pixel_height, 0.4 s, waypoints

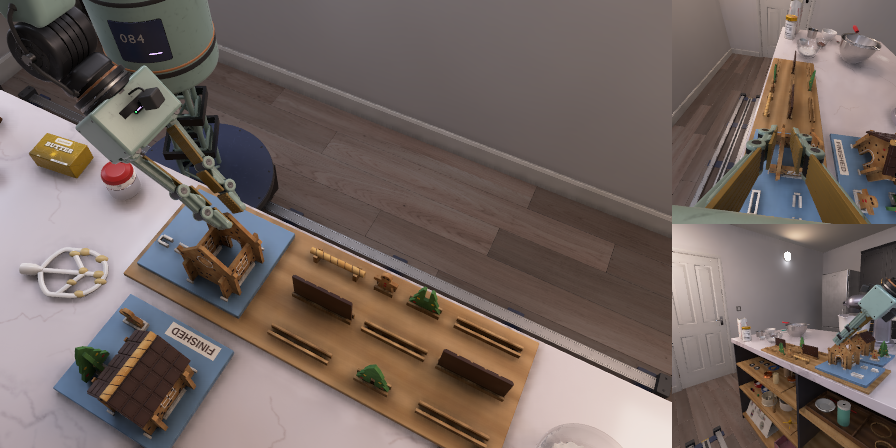R -186 743 518, 61 72 -34, -48 0 -88, 26. Base. Camera 892, 0 84 55, 100 0 0

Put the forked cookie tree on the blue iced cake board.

R240200189500500500500
